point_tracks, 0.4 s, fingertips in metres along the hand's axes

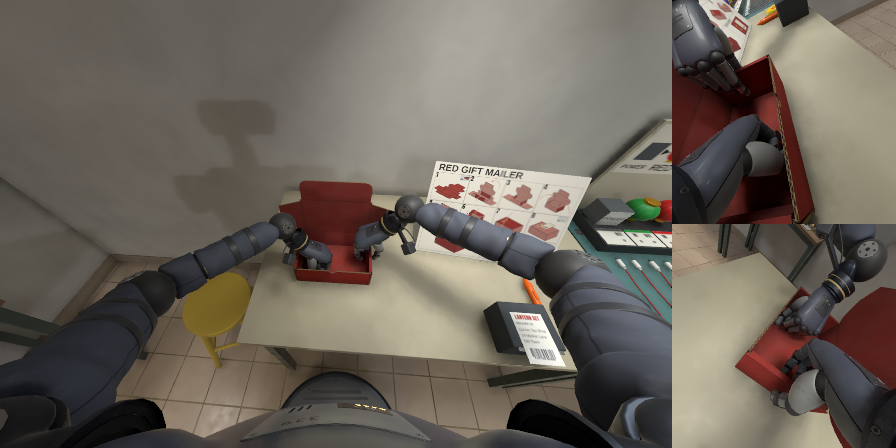R 99 104 710, 9 64 76, -100 6 7, 14, tips 15 26 125, 15 67 126, 6 44 75, -10 40 65, -21 39 59. L -55 166 729, -8 79 60, -99 3 -16, 0, tips 36 -63 105, 21 -42 64, 5 -40 64, -10 -37 59, -22 -37 55. Base. Head 0 50. Camera 1442, 0 -64 -77
0: (366.8, 232.9, 0.619)
1: (371.7, 255.6, 0.709)
2: (360.7, 256.1, 0.711)
3 thumb: (0.015, 0.026, 0.125)
4 index: (0.015, 0.067, 0.126)
5 middle: (0.006, 0.044, 0.075)
6 ring: (-0.010, 0.040, 0.065)
7 little: (-0.021, 0.039, 0.059)
10: (319.4, 247.3, 0.656)
11: (315.1, 274.3, 0.727)
12: (321.2, 274.0, 0.730)
13 thumb: (0.036, -0.063, 0.105)
14 index: (0.021, -0.042, 0.064)
15 middle: (0.005, -0.040, 0.064)
16 ring: (-0.010, -0.037, 0.059)
17 little: (-0.022, -0.037, 0.055)
base: (0.000, 0.000, 0.000)
head: (0.002, 0.874)

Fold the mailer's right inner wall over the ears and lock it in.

0: (367.0, 233.1, 0.618)
1: (371.7, 255.9, 0.708)
2: (360.9, 256.4, 0.711)
4 index: (0.015, 0.067, 0.125)
5 middle: (0.006, 0.044, 0.074)
6 ring: (-0.010, 0.040, 0.066)
7 little: (-0.021, 0.039, 0.060)
10: (319.5, 247.8, 0.656)
11: (314.9, 274.8, 0.727)
12: (321.1, 274.4, 0.730)
13 thumb: (0.033, -0.065, 0.101)
17 little: (-0.021, -0.038, 0.055)
head: (0.003, 0.872)
